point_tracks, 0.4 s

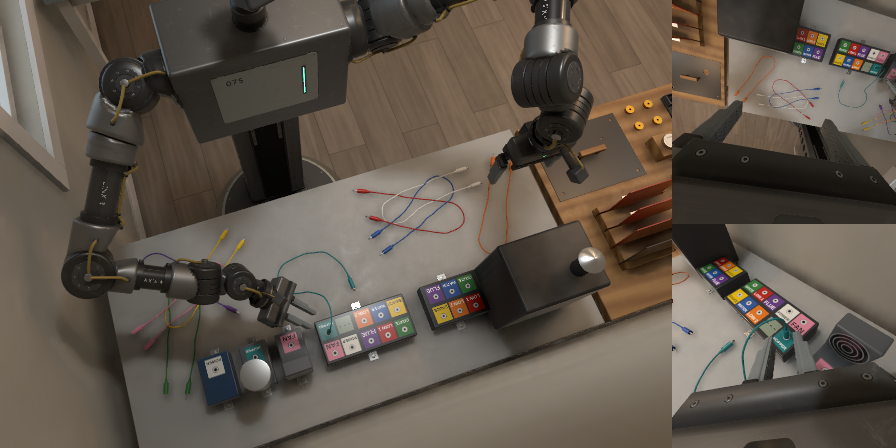R -68 231 1360, 75 48 45, -29 86 -43, 26. L 362 -108 1086, -2 33 94, -95 29 -12, 110. Base. Camera 1489, 2 -33 -94
0: (267.9, 296.8, 1.305)
1: (310.2, 308.8, 1.370)
2: (304.4, 326.2, 1.350)
10: (543.2, 138.8, 0.973)
11: (489.8, 177.2, 1.078)
12: (550.2, 158.6, 1.094)
base: (0.000, 0.000, 0.000)

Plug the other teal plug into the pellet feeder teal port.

0: (278.2, 278.4, 1.315)
1: (314.9, 294.8, 1.389)
2: (317.6, 306.4, 1.351)
10: (543.9, 139.1, 0.974)
11: (490.4, 177.5, 1.079)
12: (550.8, 158.9, 1.095)
